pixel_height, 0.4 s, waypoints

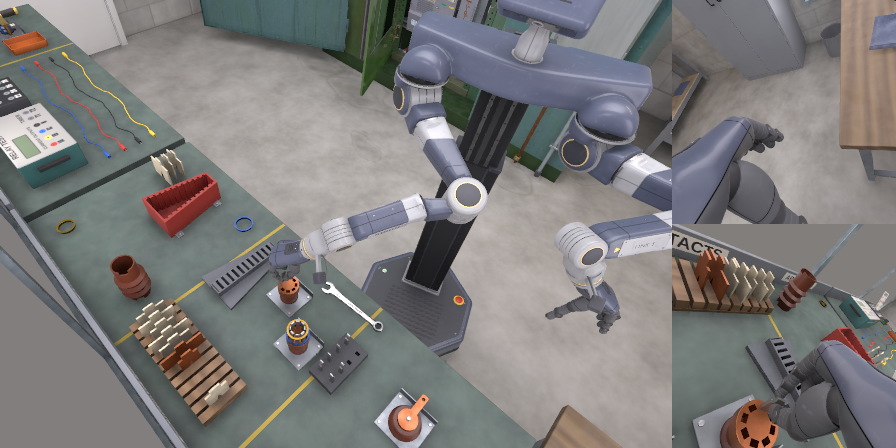R -88 935 560, -13 99 1, -99 -13 9, 0, tips 15 35 124, 16 57 126, 7 45 63, -10 43 56, -22 42 51. L 583 802 389, -9 99 -8, -98 -7 18, 96, tips 15 12 123, 21 -106 124, 4 -106 125, -13 -107 122, -28 -104 102. Base. Camera 1051, 5 78 62, 100 -6 0

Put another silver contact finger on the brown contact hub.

R281275118500500500504t500499500i499504500m500499509r500496506l501497506 L576320249500500500500 B500500500
